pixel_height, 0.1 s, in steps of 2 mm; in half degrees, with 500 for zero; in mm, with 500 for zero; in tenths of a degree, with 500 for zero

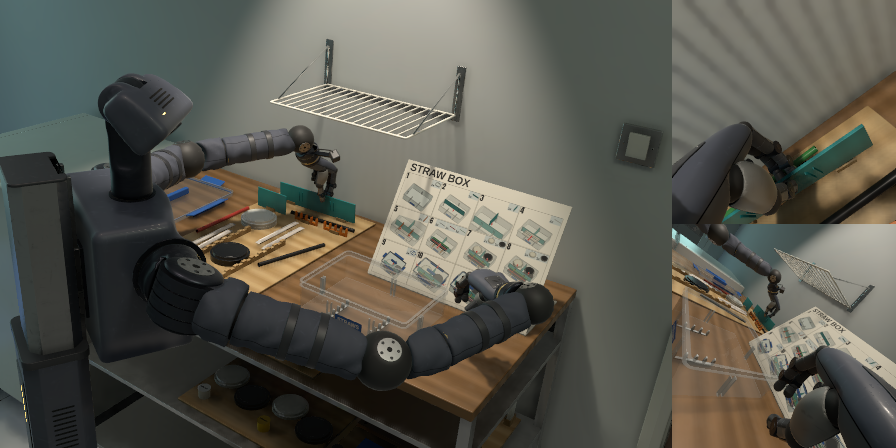R 314 789 1308, -16 87 47, -29 -50 82, 26, tips 15 26 124, 24 67 125, 6 67 125, -10 40 66, -22 39 59. L 17 840 1953, 0 100 0, -58 0 -82, 0, tips 15 -38 124, 24 -53 125, 6 -53 125, -10 -40 65, -21 -39 59. Base. Camera 1705, 3 43 90, 100 -6 0

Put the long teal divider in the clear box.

R465306458500500500501t500500500i501501500m500500500r500500500l500500500 L324191440503500498500t502483493i498508497m499508495r500500497l501500498 B500500500
